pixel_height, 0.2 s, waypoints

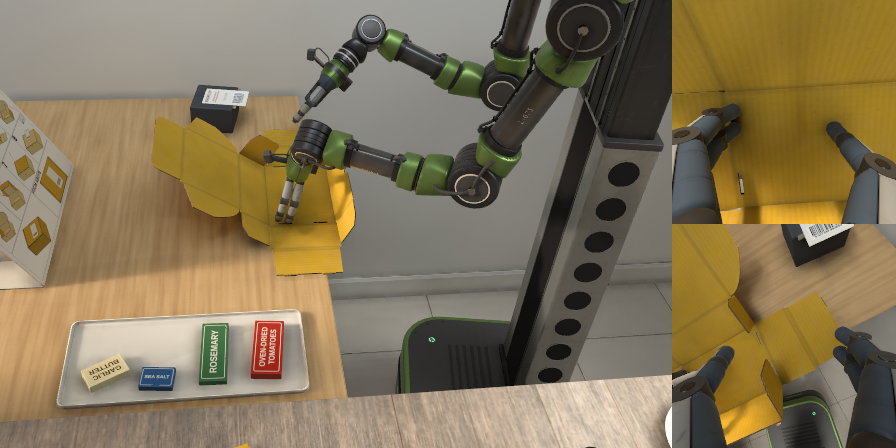R -26 961 1598, -56 83 2, 26 16 95, 111, tips 0 -66 146, 12 63 147, -12 63 147. L -62 1077 1365, -26 97 0, 3 1 100, 95, tips 0 57 145, 12 -55 147, -12 -56 147. Base. Camera 1096, 3 64 77, 100 -5 0

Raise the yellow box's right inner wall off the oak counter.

R315102132509479517490t500508501i500495501m500494501 L286205008498501499501t500502501i500500500m500499500 B500500500
